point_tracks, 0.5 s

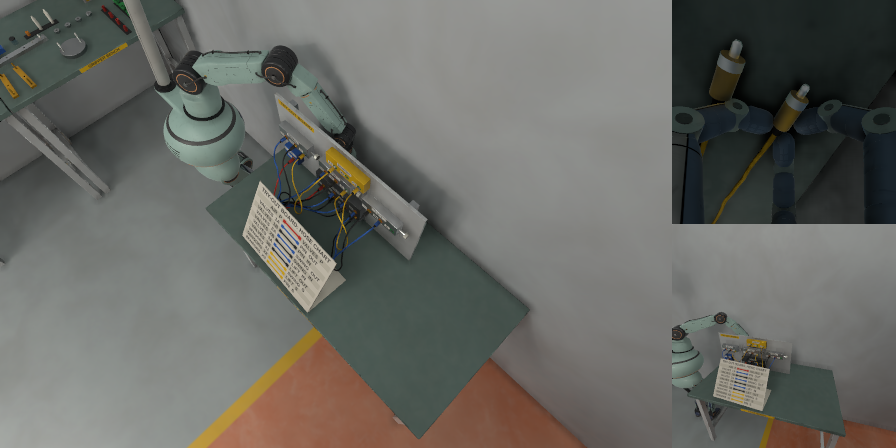R 46 -239 1791, 6 40 92, 83 -52 17, 15, tips 0 -18 132, 14 9 133, -11 6 133. Base. Camera 2278, -2 -43 -90
0: (344.5, 153.4, 1.681)
1: (342.2, 170.6, 1.787)
2: (348.9, 166.5, 1.794)
3: (0.000, -0.018, 0.132)
4: (0.014, 0.009, 0.133)
5: (-0.011, 0.006, 0.133)
base: (0.000, 0.000, 0.000)

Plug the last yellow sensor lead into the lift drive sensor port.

0: (344.4, 153.5, 1.681)
1: (342.6, 170.4, 1.789)
2: (348.5, 166.8, 1.794)
3: (0.000, -0.020, 0.133)
4: (0.015, 0.009, 0.132)
5: (-0.001, 0.001, 0.133)
